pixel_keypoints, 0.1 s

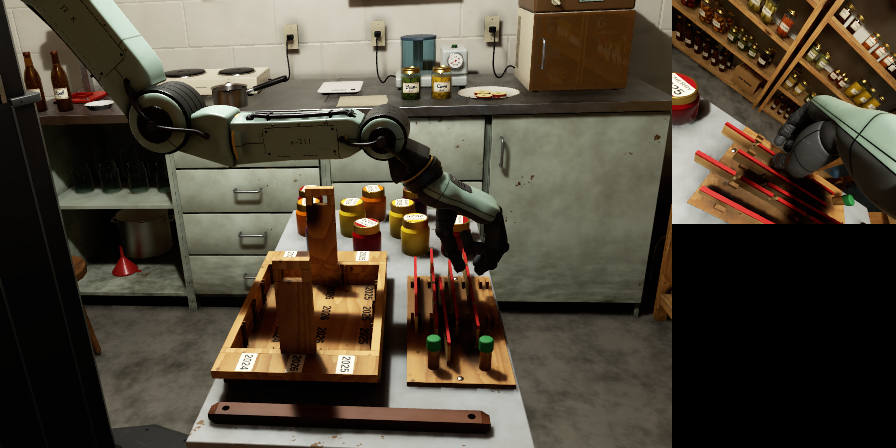R 218 61 1018, 9 92 38, 99 -5 -12, 12, tips 20 41 149, 31 72 150, 8 72 150, -13 48 80. Base. Camera 531, -5 -92 -38

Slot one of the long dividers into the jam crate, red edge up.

R631459502624561502640560502t500500500i500500501m500500500r500500500 B500500500
